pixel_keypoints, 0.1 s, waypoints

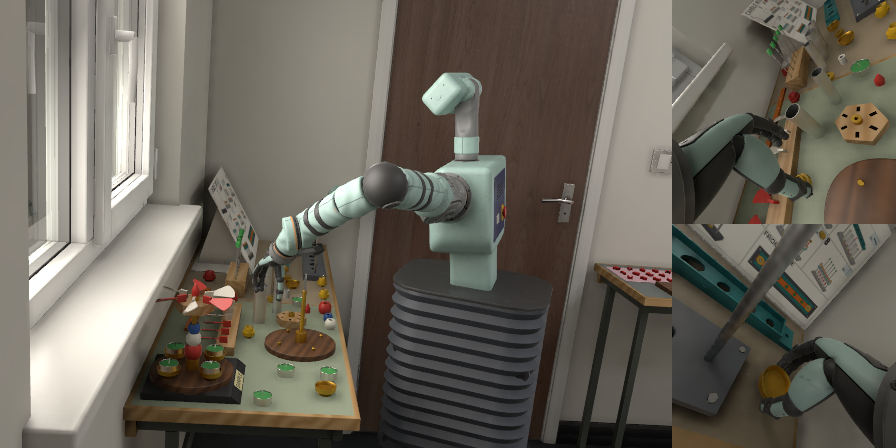R -105 65 2549, -9 97 23, -98 -13 16, 43, tips 13 10 105, 20 66 106, 5 65 106. L -165 166 1714, -9 97 23, 71 22 -67, 61, tips 12 -2 105, 20 -76 105, 5 -76 105. Base. Camera 689, 9 -97 -23

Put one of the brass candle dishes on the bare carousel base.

R473477500477526501464523500t500499500i500493500m500500499 L436529500442606502423594499t500499500i500500500m500500500
